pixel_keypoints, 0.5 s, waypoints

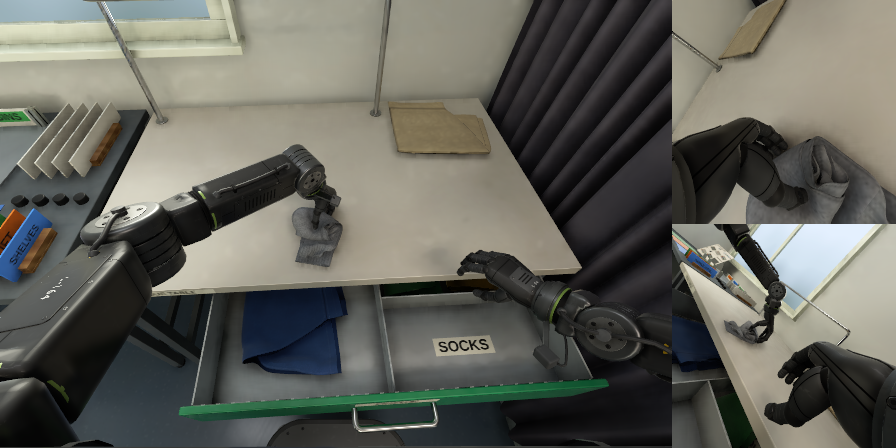R 250 107 568, -29 24 93, -55 -84 4, 34, tips 13 16 104, 17 63 106, 3 63 105, -10 63 102, -23 64 92. L -33 -15 754, -13 77 63, -45 52 -73, 52, tips 13 -6 104, 17 -71 105, 3 -71 105, -10 -71 102, -23 -73 92. Base. Head 0 53. Camera 1393, 0 -60 -80

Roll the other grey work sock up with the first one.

R689577501640601501626568500t500500501i500500500m500500501r500500500l500500500 L491428506479500505491485493t500493500i501509500m500509500r500509500l500508500 B500500500
